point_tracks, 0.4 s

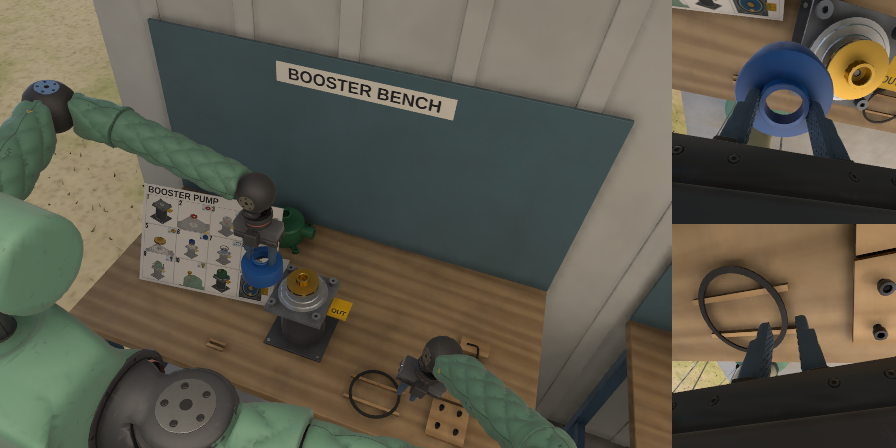R 176 418 1288, -28 62 73, 90 44 -4, 24. L -184 80 1277, -4 72 70, 94 27 -22, 49. Base. Camera 1997, 4 -71 -70
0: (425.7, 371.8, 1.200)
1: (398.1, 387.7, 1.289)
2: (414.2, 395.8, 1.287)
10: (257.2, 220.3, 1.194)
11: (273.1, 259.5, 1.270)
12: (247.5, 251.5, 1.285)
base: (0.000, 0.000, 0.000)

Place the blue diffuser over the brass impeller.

0: (425.8, 371.8, 1.200)
1: (398.1, 387.6, 1.289)
2: (414.3, 395.8, 1.287)
10: (295.6, 220.9, 1.189)
11: (307.4, 259.6, 1.266)
12: (285.1, 252.8, 1.279)
base: (0.000, 0.000, 0.001)
